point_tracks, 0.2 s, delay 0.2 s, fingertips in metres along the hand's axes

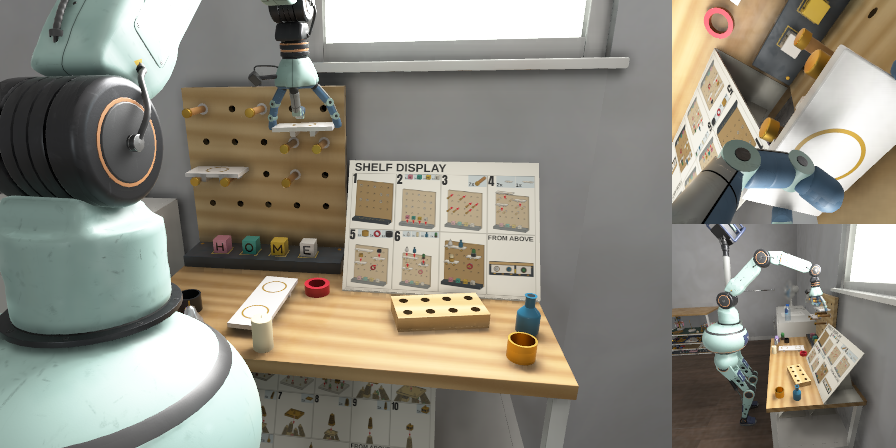R -78 -210 1059, 4 91 41, 11 -41 90, 114, tips 0 27 105, 71 39 146, -77 42 143. Base. Camera 502, -2 -94 -33
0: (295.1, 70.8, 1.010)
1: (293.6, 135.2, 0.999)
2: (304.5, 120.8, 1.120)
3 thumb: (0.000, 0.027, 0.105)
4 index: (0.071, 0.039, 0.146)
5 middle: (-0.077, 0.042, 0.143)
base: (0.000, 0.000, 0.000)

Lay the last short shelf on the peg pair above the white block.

0: (295.5, 74.5, 1.016)
1: (293.6, 138.0, 1.015)
2: (305.2, 123.8, 1.121)
4 index: (0.063, 0.038, 0.148)
5 middle: (-0.069, 0.041, 0.147)
